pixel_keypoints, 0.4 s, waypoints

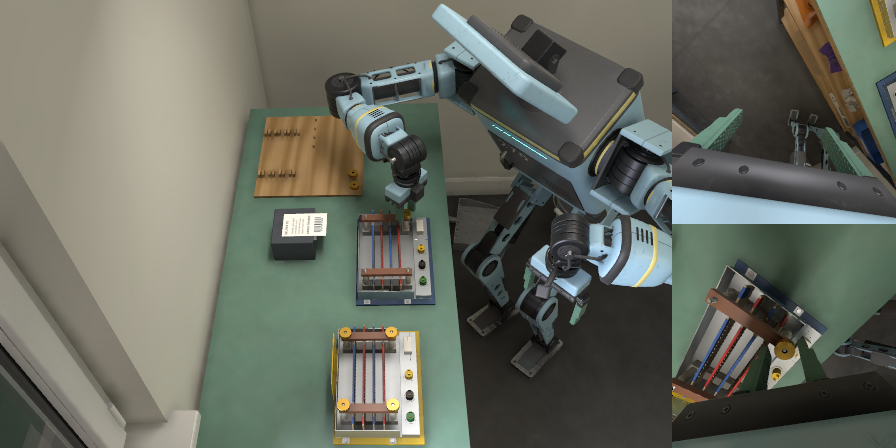R 179 -31 1794, 6 65 76, 67 -59 45, 38. L 452 160 1462, 7 64 76, -65 -55 53, 110. Base. Camera 1445, -7 -65 -76

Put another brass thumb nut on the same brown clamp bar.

R561409491553470490568448493 L723561500 B500500500
